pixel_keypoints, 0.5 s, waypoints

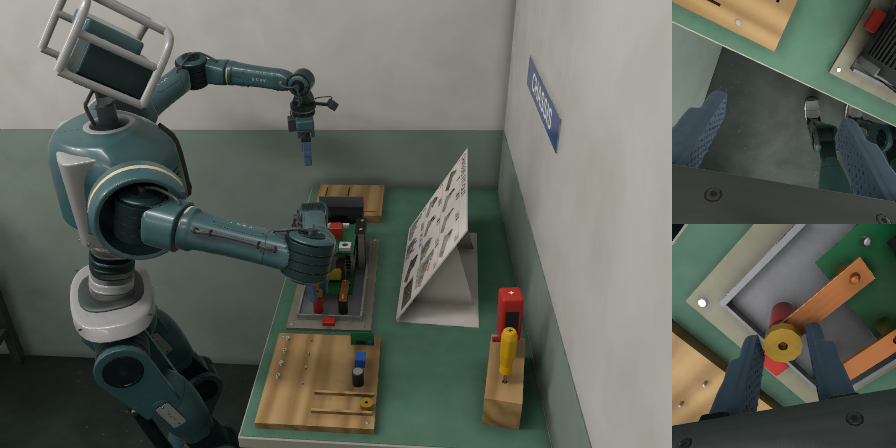R -42 162 1572, 4 86 51, 58 -43 69, 33. L -82 -196 1860, 5 86 51, 11 50 -86, 84. Base. Camera 995, -4 -86 -51

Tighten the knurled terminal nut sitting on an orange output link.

R479536502487608501476591502 L467335500
